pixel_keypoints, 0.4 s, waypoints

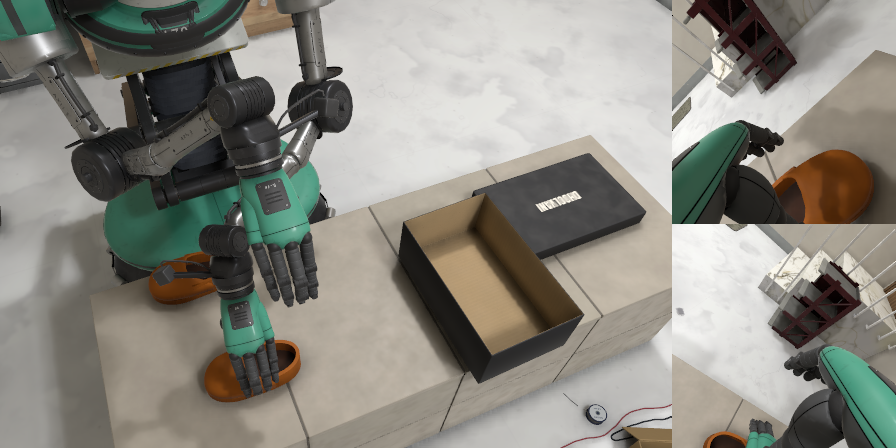R -58 46 772, 0 62 78, 38 73 -57, 96, tips 15 -12 123, 21 106 124, 4 106 125, -13 107 122, -28 104 102. L -155 228 965, 1 61 79, -27 -76 59, 96, tips 15 12 123, 21 -106 124, 4 -106 125, -13 -107 122, -28 -104 102. Camera 985, 0 -62 -78

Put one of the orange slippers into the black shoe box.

R451464500 L405670556408673549421761552
